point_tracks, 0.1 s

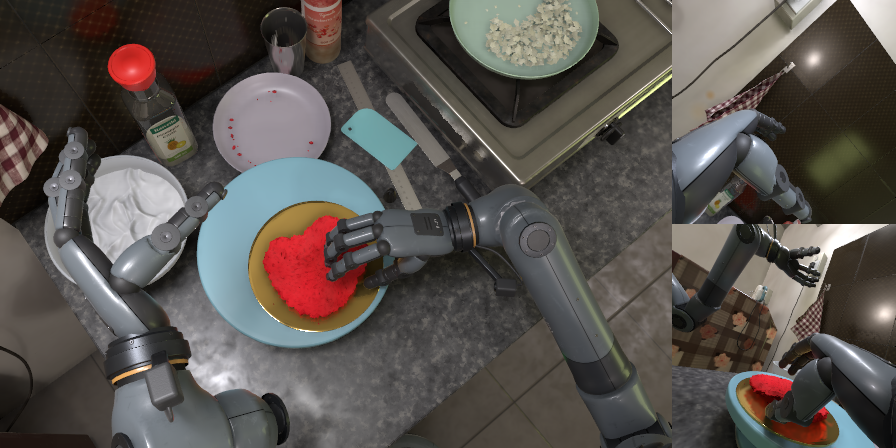R 25 66 883, -69 50 53, -71 -32 -63, 55, tips 17 11 124, 27 83 126, 6 82 125, -16 83 122. L -158 -43 549, 34 -89 30, 94 34 -5, 96, tips 17 13 122, 29 -106 124, 6 -107 125, -18 -107 121. Camera 977, 1 -31 -95
0: (422.6, 228.3, 0.820)
1: (372.9, 280.1, 0.907)
2: (334.1, 265.0, 0.860)
3: (0.017, 0.011, 0.124)
4: (0.027, 0.083, 0.126)
5: (0.006, 0.082, 0.125)
6: (-0.016, 0.083, 0.122)
10: (77.5, 306.5, 0.513)
11: (209.0, 195.2, 0.546)
12: (79.2, 148.0, 0.552)
13: (0.017, 0.013, 0.122)
14: (0.029, -0.106, 0.124)
15: (0.006, -0.107, 0.125)
16: (-0.018, -0.107, 0.121)

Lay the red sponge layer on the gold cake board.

0: (430.5, 229.7, 0.816)
1: (382.1, 282.6, 0.906)
2: (338.6, 265.6, 0.853)
3: (0.017, 0.006, 0.123)
4: (0.027, 0.086, 0.125)
5: (0.006, 0.086, 0.125)
6: (-0.016, 0.086, 0.121)
10: (78.1, 306.2, 0.513)
11: (209.6, 195.0, 0.546)
12: (79.8, 147.8, 0.552)
